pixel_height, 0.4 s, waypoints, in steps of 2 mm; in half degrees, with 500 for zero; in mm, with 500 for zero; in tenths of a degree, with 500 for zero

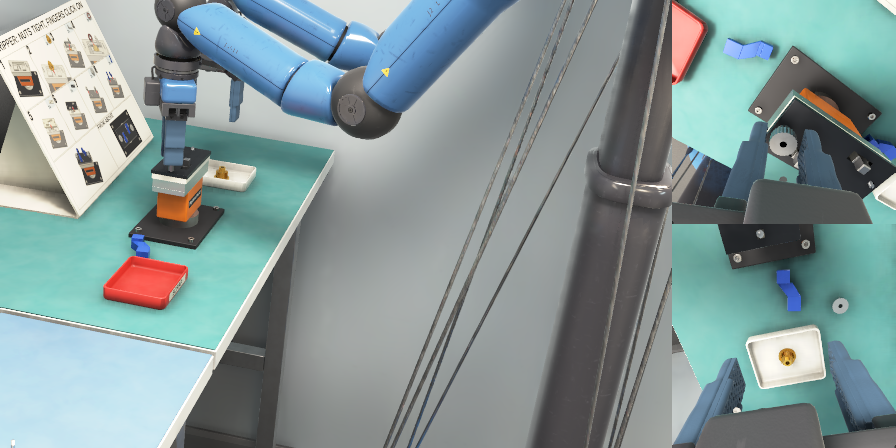R -151 527 1664, 0 100 0, -98 0 18, 70. L -188 539 1463, 0 100 0, -25 0 97, 28. Base. Camera 1541, 5 39 92, 99 -12 0

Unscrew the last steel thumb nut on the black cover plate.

R211109507501501500500 L171152501499610500500 B500500500
